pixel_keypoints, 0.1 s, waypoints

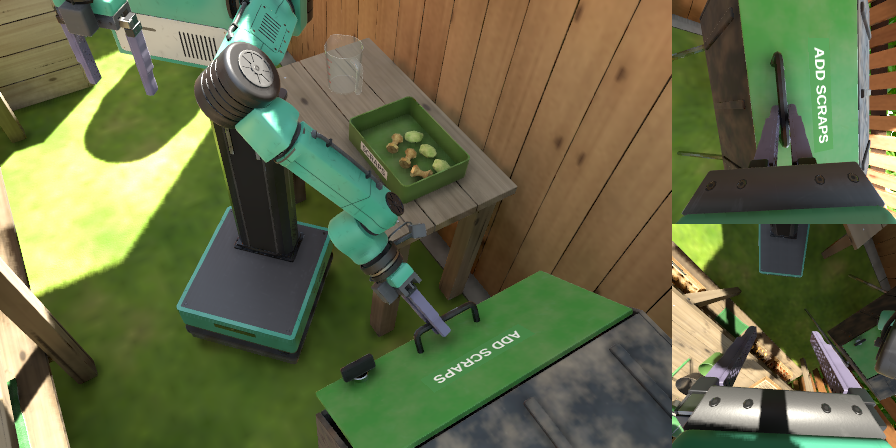R -307 -207 773, 0 60 80, 96 22 -16, 80. L 176 176 921, 65 74 20, 31 -1 -95, 12. Camera 1756, 0 -60 -80

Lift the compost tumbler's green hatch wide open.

R255166501254274501317291501 L562527410609610430603606419
